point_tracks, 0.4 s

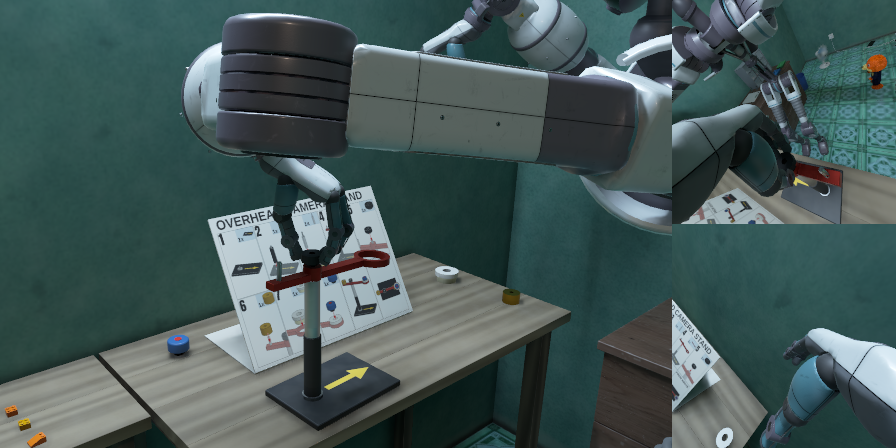R 243 -309 1488, -1 95 31, -86 -16 48, 119, tips 21 -14 152, 34 130 154, 9 130 155. L -40 41 1005, -1 95 31, -99 -5 12, 25, tips 21 -36 153, 34 -83 155, 8 -80 154. Camera 627, 1 -95 -31
0: (441.3, 38.6, 1.452)
1: (466.6, 93.6, 1.455)
2: (411.0, 89.8, 1.522)
3: (0.021, -0.014, 0.152)
4: (0.034, 0.130, 0.154)
5: (0.009, 0.130, 0.155)
10: (309.5, 175.5, 0.967)
11: (295.9, 248.3, 1.008)
12: (323.9, 249.7, 1.002)
13: (0.021, -0.036, 0.153)
14: (0.034, -0.083, 0.155)
15: (0.008, -0.080, 0.154)

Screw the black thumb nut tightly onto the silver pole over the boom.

0: (441.3, 38.4, 1.451)
1: (466.5, 93.5, 1.454)
2: (411.0, 89.7, 1.521)
5: (0.008, 0.130, 0.155)
10: (309.2, 174.7, 0.969)
11: (297.8, 245.4, 1.019)
12: (321.1, 251.8, 0.991)
13: (0.021, -0.035, 0.153)
14: (0.034, -0.084, 0.155)
15: (0.008, -0.081, 0.154)
